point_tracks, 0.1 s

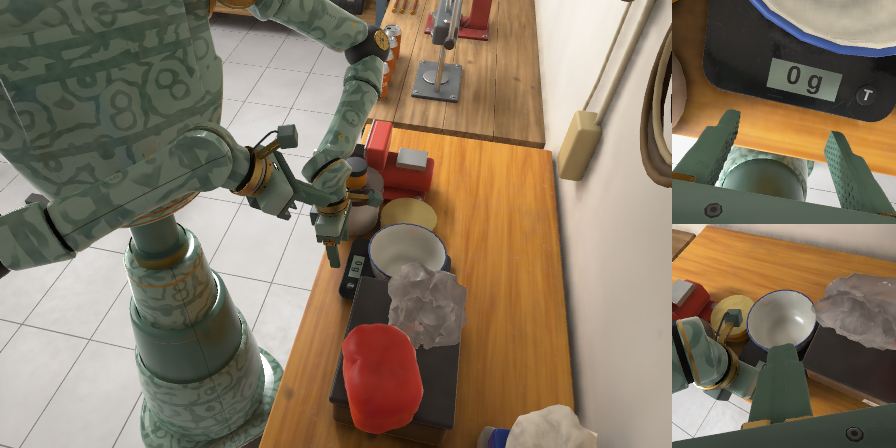R -23 -40 820, 72 23 66, 38 66 -65, 0. L 7 52 1099, 11 71 69, -23 70 -68, 68. Camera 878, 1 -70 -72
0: (258.0, 175.3, 0.741)
1: (317.9, 193.6, 0.826)
2: (322.5, 201.6, 0.813)
10: (331.5, 205.8, 1.016)
11: (333.4, 263.3, 1.069)
12: (342.9, 232.9, 1.129)

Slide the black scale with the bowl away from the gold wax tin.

0: (258.0, 175.3, 0.741)
1: (317.9, 193.6, 0.826)
2: (322.5, 201.5, 0.813)
10: (329.9, 215.0, 1.034)
11: (332.0, 271.1, 1.087)
12: (341.4, 240.9, 1.147)
